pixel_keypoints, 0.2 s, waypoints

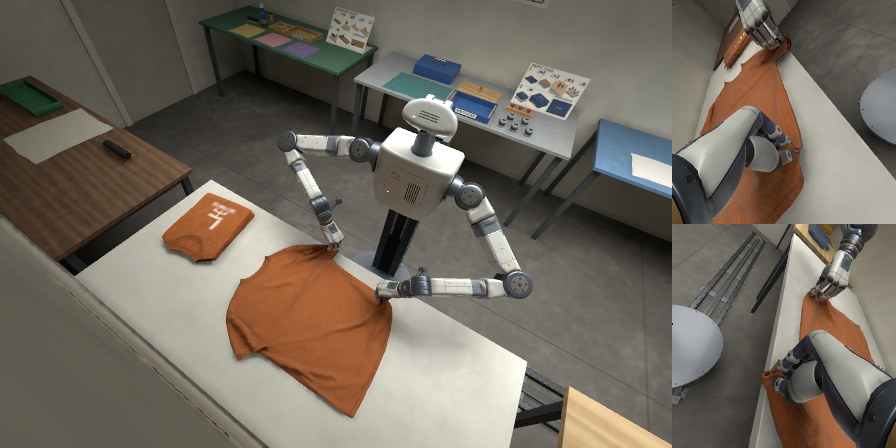R -6 99 1392, -9 64 76, 68 60 -42, 1, tips 16 30 123, 21 45 124, 4 46 125, -12 47 122, -27 49 110. L 197 303 1251, -11 69 72, 86 43 -28, 0, tips 14 -36 125, 21 -50 126, 4 -51 126, -13 -48 122, -28 -49 109. Base. Camera 1183, 7 -63 -77

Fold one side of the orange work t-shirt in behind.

R503501511500524509501526512t504534485i497482490m501490495r500500500l500500500 L556578509550603509546600509t506458477i497524488m502513493r500500499l500500500 B500500500
